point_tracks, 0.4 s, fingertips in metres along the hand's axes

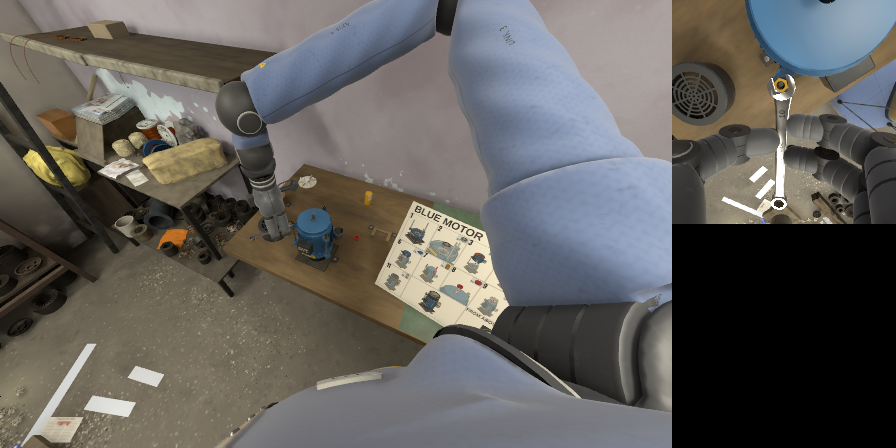R -177 17 693, -1 65 76, 44 68 -58, 4, tips 0 -15 159, 15 11 160, -15 11 160. Base. Head -20 49. Camera 710, 0 -65 -76
0: (268.0, 199.6, 0.602)
1: (275.4, 225.8, 0.700)
2: (277.7, 231.2, 0.686)
3 thumb: (0.000, -0.015, 0.159)
4 index: (0.015, 0.011, 0.160)
5 middle: (-0.015, 0.011, 0.160)
base: (0.000, 0.000, 0.000)
head: (-0.345, 0.855)

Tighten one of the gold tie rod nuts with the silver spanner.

0: (267.6, 199.0, 0.602)
1: (275.4, 225.3, 0.700)
2: (277.0, 230.0, 0.688)
3 thumb: (0.000, -0.012, 0.158)
4 index: (0.015, 0.009, 0.159)
5 middle: (-0.015, 0.008, 0.158)
head: (-0.343, 0.853)
